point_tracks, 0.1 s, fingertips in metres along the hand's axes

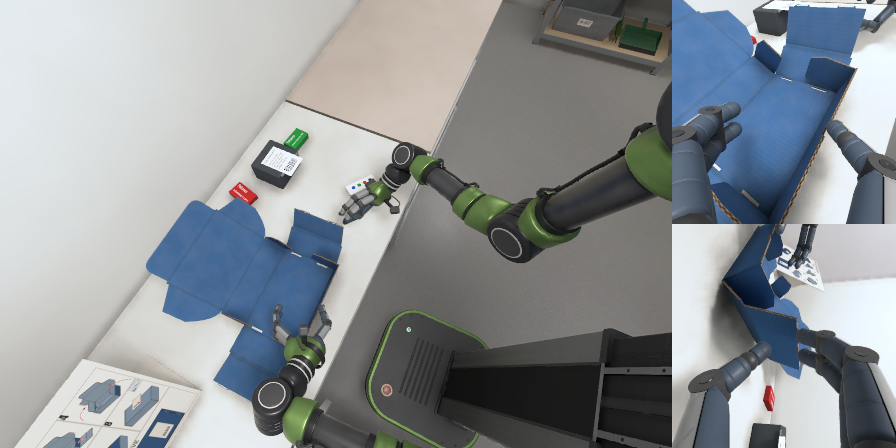R 32 -20 886, -79 60 -13, -12 -35 -93, 26, tips 0 -22 146, 12 21 147, -12 21 147. L -88 219 784, -18 -54 82, 98 -1 21, 88, tips 0 54 146, 12 -51 147, -12 -51 147. Base. Camera 903, -4 -42 -91
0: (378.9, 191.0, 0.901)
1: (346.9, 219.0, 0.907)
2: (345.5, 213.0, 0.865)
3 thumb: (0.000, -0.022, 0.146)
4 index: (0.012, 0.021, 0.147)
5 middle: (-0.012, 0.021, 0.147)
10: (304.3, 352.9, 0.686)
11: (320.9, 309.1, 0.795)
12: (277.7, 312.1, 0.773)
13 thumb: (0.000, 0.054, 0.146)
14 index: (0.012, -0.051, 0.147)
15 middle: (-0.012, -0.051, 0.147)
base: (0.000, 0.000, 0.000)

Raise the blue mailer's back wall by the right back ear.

0: (367.1, 176.3, 0.867)
1: (338.3, 209.2, 0.890)
2: (335.2, 205.3, 0.845)
5 middle: (-0.012, 0.022, 0.147)
10: (302.2, 349.6, 0.676)
11: (316.5, 306.6, 0.784)
12: (281.5, 304.8, 0.762)
13 thumb: (0.000, 0.043, 0.146)
14 index: (0.012, -0.039, 0.147)
15 middle: (-0.012, -0.039, 0.147)
